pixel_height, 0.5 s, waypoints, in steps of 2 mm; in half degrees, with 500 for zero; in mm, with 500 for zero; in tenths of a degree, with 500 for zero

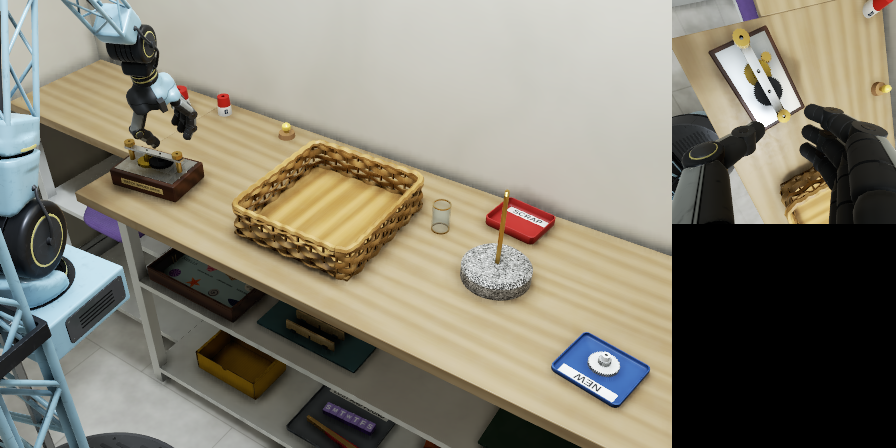R -425 911 1584, 7 95 29, 82 -22 53, 50, tips 0 -38 176, 30 35 178, 0 35 178, -30 35 178. Base. Camera 1887, -1 60 80, 100 2 0

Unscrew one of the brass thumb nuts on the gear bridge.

R171137477484595523482t500513498i500493500m500493500r500493500
